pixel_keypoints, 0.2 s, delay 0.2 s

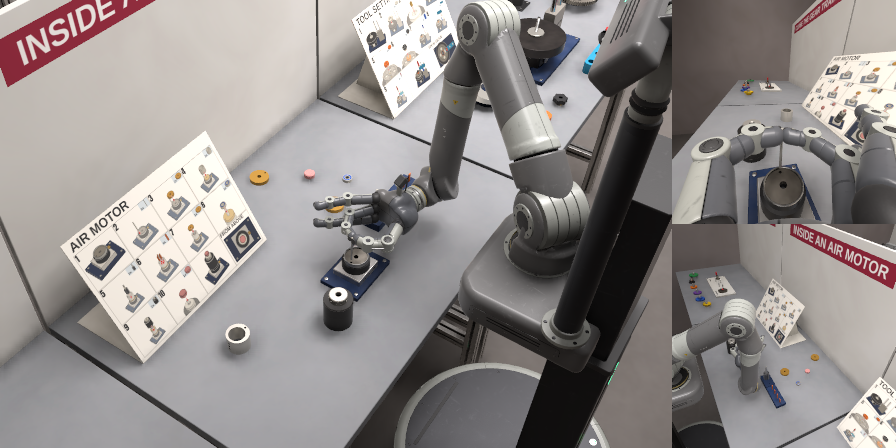R 33 32 1631, -75 46 -47, -66 -54 52, 0, tips 0 -12 157, 30 100 174, 0 7 159, -30 107 171. Base. Camera 1311, 1 -70 -71

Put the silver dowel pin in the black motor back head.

R554487504517528504511520504t500502498i500500500m500497498r500504497 B500500500
